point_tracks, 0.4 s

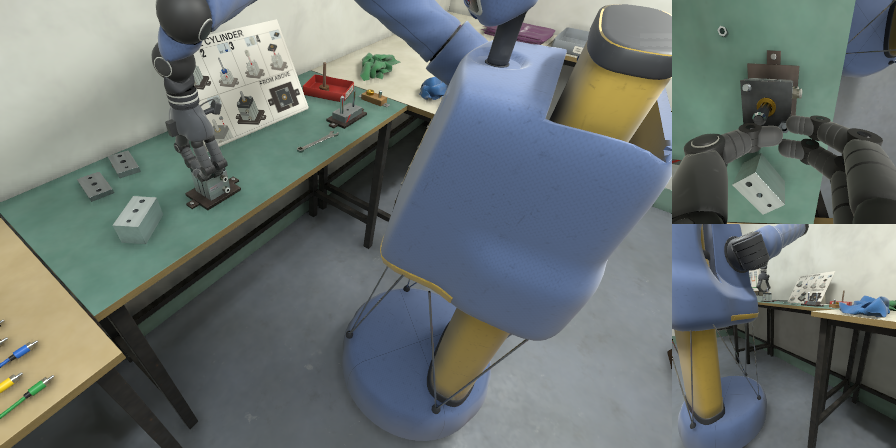R -321 -121 875, -5 72 69, 78 46 -43, 0, tips 0 -13 158, 15 12 159, -15 4 157. Base. Camera 1420, 4 -72 -69
0: (190.2, 127.5, 0.792)
1: (199.0, 171.0, 0.879)
2: (204.1, 174.3, 0.870)
3: (0.000, -0.013, 0.158)
4: (0.015, 0.012, 0.159)
5: (-0.015, 0.004, 0.157)
base: (0.000, 0.000, 0.000)

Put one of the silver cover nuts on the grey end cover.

0: (189.9, 126.4, 0.792)
1: (199.6, 169.6, 0.881)
2: (203.0, 173.8, 0.869)
3: (0.000, -0.015, 0.158)
4: (0.015, 0.013, 0.159)
5: (-0.015, 0.006, 0.157)
